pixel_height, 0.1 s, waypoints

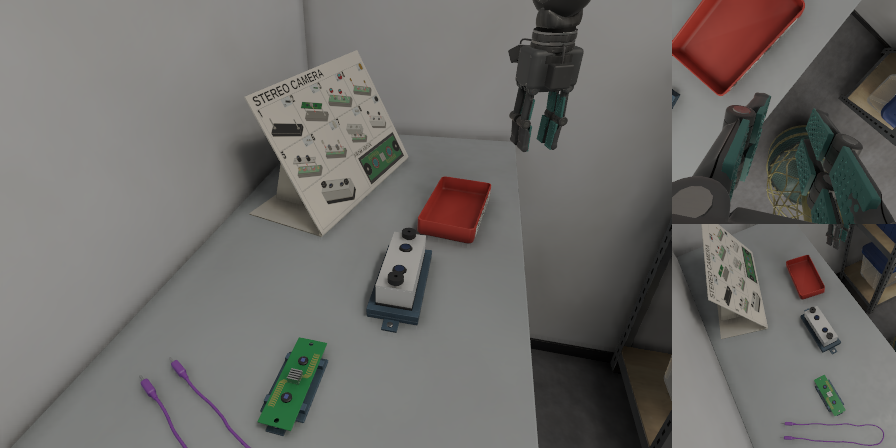R 331 303 733, 1 100 0, 100 -1 7, 36. Camera 498, -3 54 84, 100 5 0

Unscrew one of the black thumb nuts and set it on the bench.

R477154187499587501500
